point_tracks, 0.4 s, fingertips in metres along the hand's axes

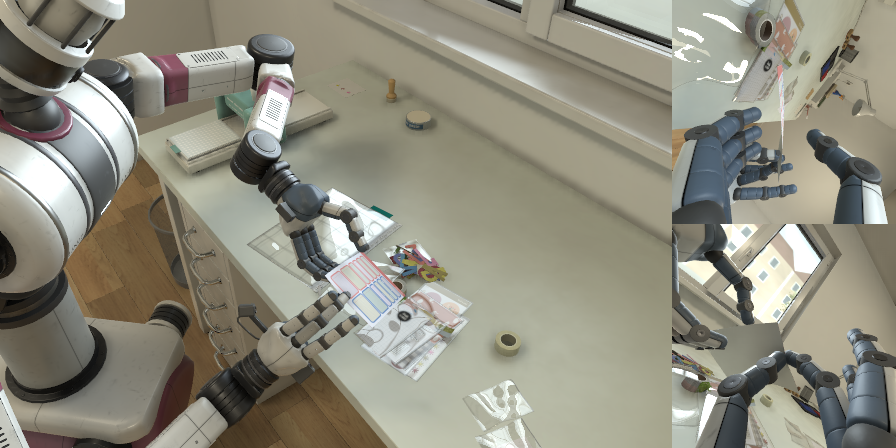R 5 118 944, 75 -66 -5, -1 7 -100, 0, tips 0 -6 145, 23 78 145, 0 6 149, -23 78 145. L 17 55 1014, 66 73 -18, 58 -65 -49, 51, tips 0 36 145, 23 -34 146, 0 -33 146, -23 -34 146. Camera 835, -3 -76 -65
0: (279.9, 350.3, 0.950)
1: (338.5, 298.6, 0.954)
2: (338.5, 301.1, 0.934)
3 thumb: (0.000, -0.006, 0.145)
4 index: (0.023, 0.078, 0.145)
5 middle: (0.000, 0.006, 0.149)
6 ring: (-0.023, 0.078, 0.145)
10: (297.8, 204.1, 1.036)
11: (358.5, 242.8, 0.997)
12: (332.9, 269.9, 1.032)
13 thumb: (0.000, 0.036, 0.145)
14 index: (0.023, -0.034, 0.146)
15 middle: (0.000, -0.033, 0.146)
16 ring: (-0.023, -0.034, 0.146)

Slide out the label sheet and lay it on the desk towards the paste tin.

0: (279.8, 350.3, 0.950)
1: (338.5, 298.6, 0.954)
2: (338.4, 301.1, 0.934)
3 thumb: (0.000, 0.019, 0.130)
5 middle: (0.000, -0.035, 0.119)
10: (300.0, 207.6, 1.032)
11: (361.0, 246.4, 0.993)
12: (335.1, 273.7, 1.029)
14 index: (0.023, -0.035, 0.147)
15 middle: (0.000, -0.034, 0.146)
